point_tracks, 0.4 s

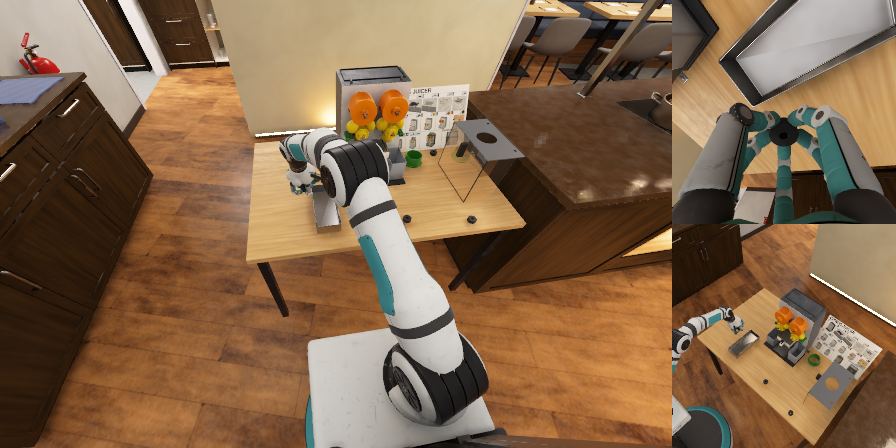R -128 -148 1015, 2 36 93, -97 22 -7, 27, tips 0 -22 145, 20 -7 146, 12 17 146, -13 18 146, -20 -7 146. Base. Head -9 52. Camera 823, 0 -62 -78
0: (298.9, 169.8, 0.903)
1: (309.0, 185.0, 1.016)
2: (297.6, 187.5, 1.013)
3: (0.000, -0.022, 0.145)
4: (0.020, -0.007, 0.146)
5: (0.012, 0.017, 0.146)
6: (-0.013, 0.018, 0.146)
7: (-0.020, -0.007, 0.146)
base: (0.000, 0.000, 0.000)
head: (-0.150, 0.900)

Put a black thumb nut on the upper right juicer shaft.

0: (326.0, 160.6, 0.884)
1: (329.6, 169.9, 1.005)
2: (322.8, 174.1, 1.001)
3: (0.000, -0.002, 0.133)
4: (-0.007, -0.001, 0.128)
5: (-0.006, -0.007, 0.126)
6: (0.004, -0.005, 0.129)
7: (0.008, 0.002, 0.127)
